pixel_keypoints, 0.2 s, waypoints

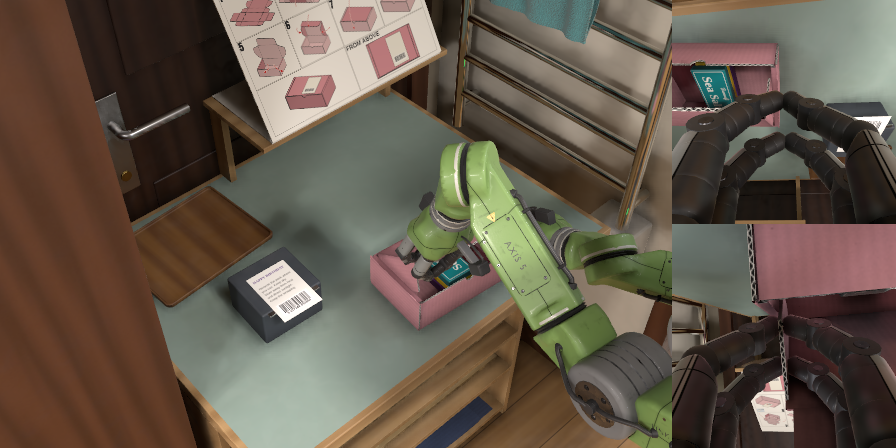R 287 4 1449, -46 -19 87, -86 35 -38, 0, tips 18 -8 146, 18 6 146, -18 8 146, -18 -6 146. L 134 59 1269, -14 48 86, -83 41 -36, 0, tips 18 5 147, 18 -7 147, -18 -5 147, -18 7 147. Base. Camera 1140, -4 -71 -71

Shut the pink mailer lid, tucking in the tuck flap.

R711524501668499501659505501t500509496i500490495m500488495r500511495 L625452521607531512618523512t500497498i500506498m500506498r500495498 B500500500
